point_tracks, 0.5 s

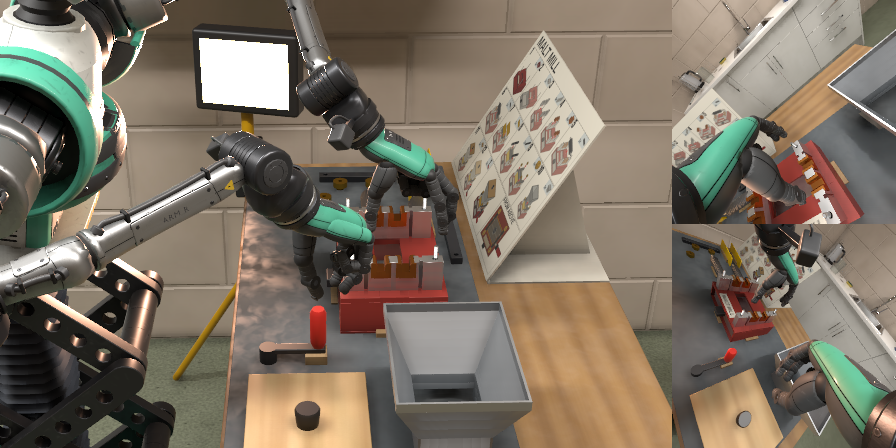R -9 71 1218, -1 87 49, 80 -29 52, 18, tips 15 31 124, 23 63 125, 6 64 125, -10 40 66, -21 39 60. L 98 -2 1413, 3 87 49, -100 1 3, 85, tips 15 4 125, 24 -94 127, 6 -97 125, -10 -40 66, -21 -40 59. Base. Camera 858, 0 -87 -49
0: (327.9, 193.2, 1.159)
1: (314.7, 288.4, 1.208)
2: (340.5, 278.2, 1.228)
3: (0.015, 0.031, 0.124)
4: (0.023, 0.063, 0.125)
5: (0.006, 0.064, 0.125)
6: (-0.010, 0.040, 0.066)
7: (-0.021, 0.039, 0.060)
10: (407.4, 141.9, 1.354)
11: (368.6, 222.1, 1.414)
12: (445.1, 221.1, 1.411)
13: (0.015, 0.004, 0.125)
14: (0.024, -0.094, 0.127)
15: (0.006, -0.097, 0.125)
16: (-0.010, -0.040, 0.066)
17: (-0.021, -0.040, 0.059)
base: (0.000, 0.000, 0.000)

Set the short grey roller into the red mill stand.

0: (327.8, 192.8, 1.160)
1: (314.4, 288.0, 1.208)
2: (340.6, 277.8, 1.228)
7: (-0.022, 0.039, 0.060)
10: (410.8, 116.9, 1.406)
11: (388.1, 195.4, 1.466)
12: (434.9, 193.9, 1.464)
13: (0.015, -0.017, 0.125)
14: (0.024, -0.078, 0.126)
15: (0.006, -0.078, 0.125)
